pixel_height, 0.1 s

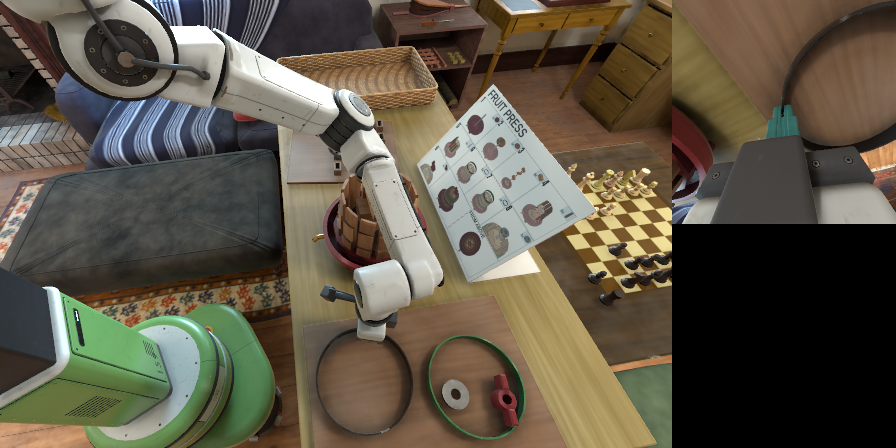R 61 672 192, 0 100 0, -15 0 -99, 2. Base. Camera 705, -1 82 57, 100 1 0

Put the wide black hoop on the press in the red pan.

R369323063500500500498 B500500500
